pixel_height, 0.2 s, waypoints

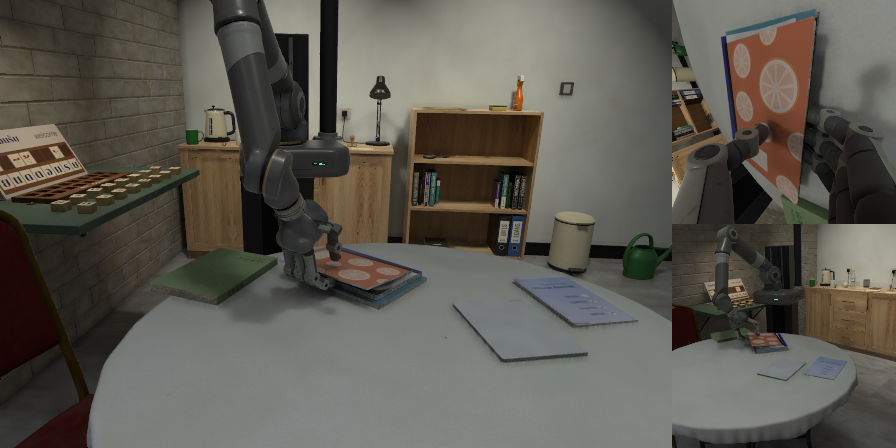R -16 377 949, 37 82 44, -53 58 -62, 41, tips 0 -33 176, 30 31 178, 0 31 178, -30 31 178. Base. Camera 434, 1 29 96, 100 -2 0

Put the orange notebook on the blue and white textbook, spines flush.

R327263057500500500499t500500500i500500500m500500500r500499499 B500500500
